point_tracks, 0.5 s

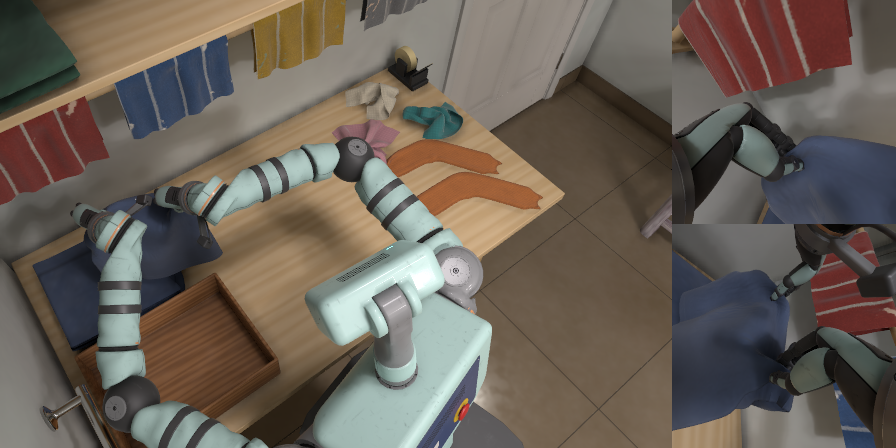R -339 -43 1183, -14 8 99, -95 -28 -11, 3, tips 13 34 103, 18 49 106, 4 49 105. L -490 -12 1159, -15 8 99, 92 38 11, 4, tips 12 -19 104, 17 -35 103, 4 -37 105. Base. Camera 2052, 2 -56 -83
0: (164.5, 195.2, 1.065)
1: (179.0, 204.3, 1.184)
2: (168.3, 201.2, 1.182)
3: (0.013, 0.034, 0.103)
4: (0.018, 0.049, 0.106)
5: (0.004, 0.049, 0.105)
10: (80.2, 210.9, 1.041)
11: (103.1, 219.3, 1.160)
12: (91.9, 214.9, 1.158)
13: (0.012, -0.019, 0.104)
14: (0.017, -0.035, 0.103)
15: (0.004, -0.037, 0.105)
base: (0.000, 0.000, 0.000)

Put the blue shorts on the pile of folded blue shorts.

0: (165.3, 195.0, 1.063)
1: (178.9, 203.9, 1.183)
2: (169.5, 201.2, 1.181)
3: (0.017, 0.063, 0.087)
4: (0.015, 0.023, 0.093)
5: (0.004, 0.038, 0.100)
10: (80.5, 210.7, 1.039)
11: (102.4, 218.7, 1.159)
12: (93.0, 215.0, 1.156)
13: (0.017, -0.056, 0.089)
14: (0.014, -0.017, 0.091)
15: (0.005, -0.027, 0.099)
